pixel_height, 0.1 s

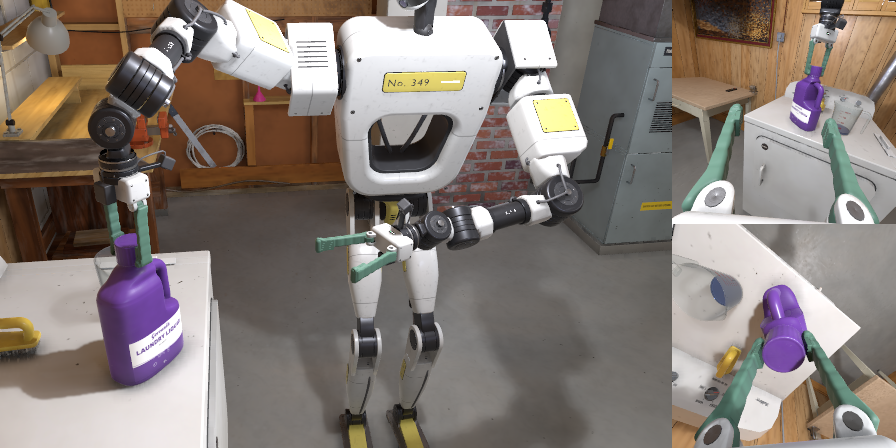R -372 574 970, -2 100 -1, 82 1 -58, 56. L 16 640 1066, -85 0 -53, -53 1 85, 124. Camera 837, 1 46 89, 100 -2 0

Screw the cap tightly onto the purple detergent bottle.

R130258247500510499491 L336259195500500500500
